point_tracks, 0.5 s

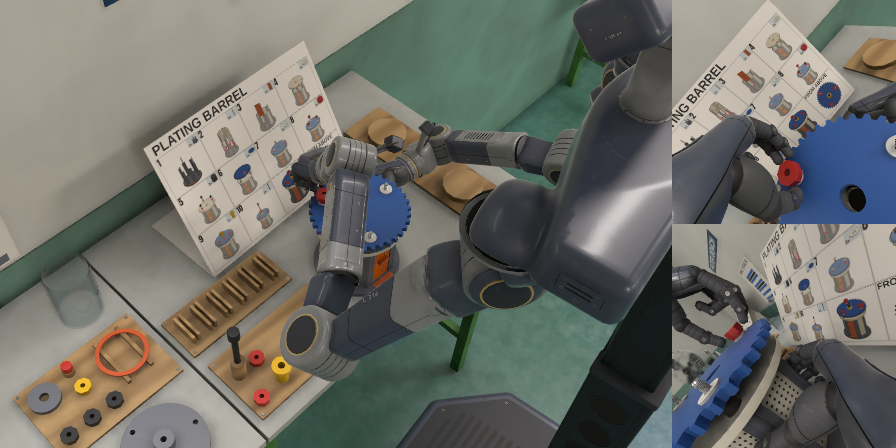R 56 -25 1609, -25 84 -49, -97 -21 14, 87, tips 15 -7 124, 21 94 126, 4 94 126, -13 94 122, -28 91 108. L -22 -58 1510, -1 61 79, 49 69 -53, 35, tips 15 -22 124, 24 -71 125, 6 -72 125, -10 -40 66, -21 -39 60. Base. Camera 1331, 2 -62 -78
0: (376.9, 162.1, 1.667)
1: (389.3, 216.2, 1.601)
2: (337.0, 204.9, 1.616)
3: (0.015, -0.007, 0.124)
4: (0.021, 0.094, 0.126)
5: (0.004, 0.094, 0.126)
6: (-0.013, 0.094, 0.122)
7: (-0.028, 0.091, 0.108)
10: (323.6, 147.6, 1.415)
11: (330.5, 201.9, 1.495)
12: (316.4, 182.2, 1.524)
13: (0.015, -0.022, 0.124)
14: (0.024, -0.071, 0.125)
15: (0.006, -0.072, 0.125)
16: (-0.010, -0.040, 0.066)
17: (-0.021, -0.039, 0.060)
base: (0.000, 0.000, 0.000)

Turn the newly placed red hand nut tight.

0: (376.9, 162.1, 1.667)
1: (385.8, 215.3, 1.602)
2: (340.8, 205.7, 1.615)
3: (0.016, 0.022, 0.126)
4: (0.020, 0.076, 0.126)
5: (0.004, 0.087, 0.125)
6: (-0.013, 0.090, 0.122)
7: (-0.028, 0.092, 0.109)
10: (324.8, 146.9, 1.416)
11: (335.1, 194.8, 1.506)
12: (312.6, 188.4, 1.515)
13: (0.015, -0.027, 0.124)
14: (0.024, -0.066, 0.125)
15: (0.006, -0.067, 0.125)
17: (-0.021, -0.039, 0.059)
